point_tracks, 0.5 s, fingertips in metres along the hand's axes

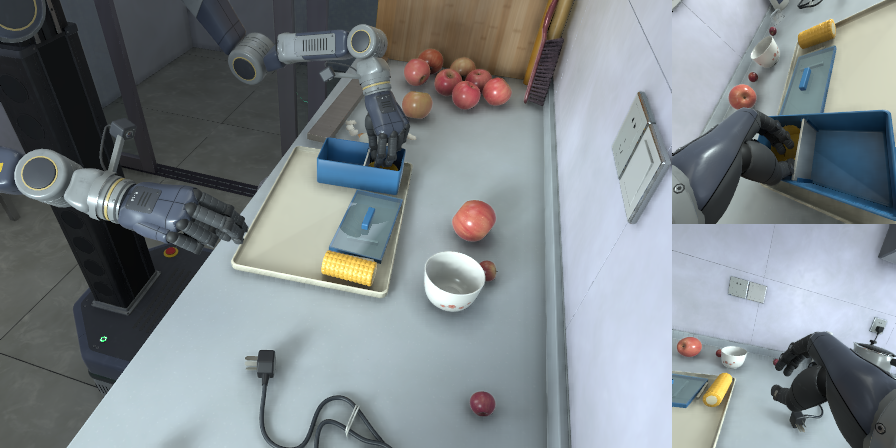R -147 12 662, 68 46 56, 68 -11 -73, 20, tips 15 30 124, 23 64 125, 6 64 125, -10 40 66, -22 39 59. L 91 -141 1027, -2 75 66, -40 -62 68, 13, tips 15 -33 125, 24 -60 125, 7 -60 126, -10 -41 61, -22 -39 56. Base. Camera 624, 3 -75 -66
0: (151.6, 188.0, 0.594)
1: (222.0, 233.0, 0.677)
2: (236.7, 230.2, 0.648)
3 thumb: (0.015, 0.030, 0.124)
4 index: (0.023, 0.064, 0.125)
5 middle: (0.006, 0.064, 0.125)
6 ring: (-0.010, 0.040, 0.066)
7 little: (-0.022, 0.039, 0.059)
10: (382.1, 107.1, 0.947)
11: (373.8, 153.7, 1.038)
12: (380.7, 161.6, 1.016)
13 thumb: (0.015, -0.033, 0.125)
14 index: (0.024, -0.060, 0.125)
15 middle: (0.007, -0.060, 0.126)
16 ring: (-0.010, -0.041, 0.061)
17 little: (-0.022, -0.039, 0.056)
base: (0.000, 0.000, 0.000)

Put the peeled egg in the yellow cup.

0: (151.8, 188.0, 0.594)
1: (222.1, 233.0, 0.677)
2: (236.9, 230.2, 0.648)
5 middle: (0.006, 0.064, 0.126)
6 ring: (-0.010, 0.040, 0.067)
7 little: (-0.021, 0.039, 0.059)
10: (383.5, 92.7, 0.928)
11: (373.3, 139.9, 1.023)
12: (383.5, 150.3, 0.994)
13 thumb: (0.015, -0.025, 0.125)
14 index: (0.024, -0.068, 0.125)
15 middle: (0.007, -0.069, 0.126)
16 ring: (-0.010, -0.041, 0.064)
17 little: (-0.021, -0.039, 0.059)
